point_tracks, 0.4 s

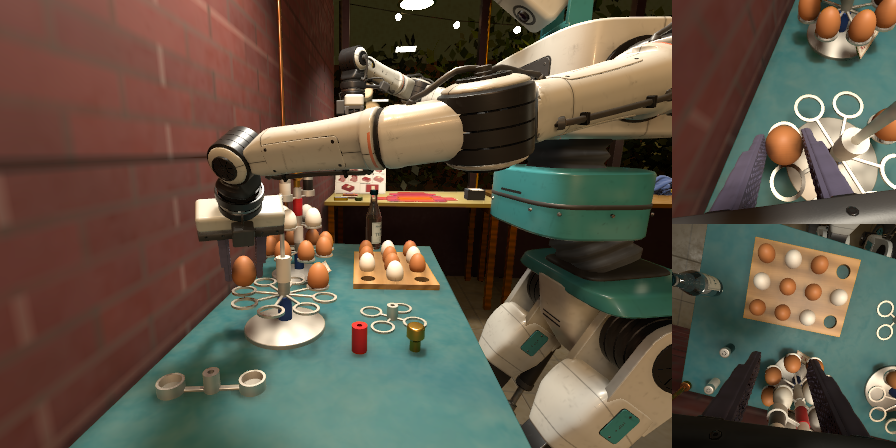R 47 -173 963, 1 98 21, 0 21 -98, 56. L -170 87 647, -16 68 71, 95 -8 29, 43. Base. Camera 339, -1 -98 -21
0: (352.1, 114.8, 0.938)
1: (351.3, 159.7, 1.001)
2: (352.5, 160.8, 0.926)
10: (240.7, 225.7, 0.562)
11: (260.2, 267.8, 0.656)
12: (225.0, 271.8, 0.638)
base: (0.000, 0.000, 0.000)

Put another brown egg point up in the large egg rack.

0: (352.1, 114.7, 0.938)
1: (351.4, 159.7, 1.001)
2: (352.6, 160.7, 0.926)
10: (241.6, 229.2, 0.585)
11: (259.0, 269.8, 0.679)
12: (226.5, 273.2, 0.661)
